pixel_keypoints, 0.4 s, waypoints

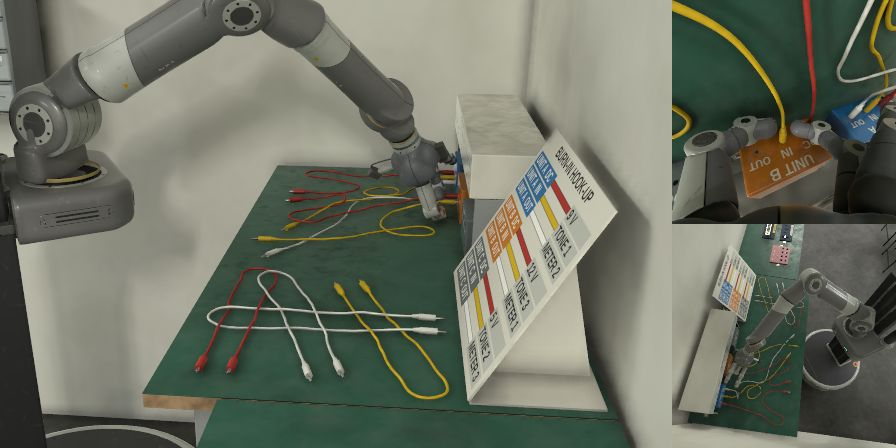R 222 -41 1656, 46 66 59, 9 -70 71, 16, tips 0 -21 158, 30 123 159, 0 18 160, -30 122 159. Base. Camera 560, 0 -94 -35

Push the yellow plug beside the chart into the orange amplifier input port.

R581409500603476501603463498t500505500i500502499m500496500r500502498 B500500500
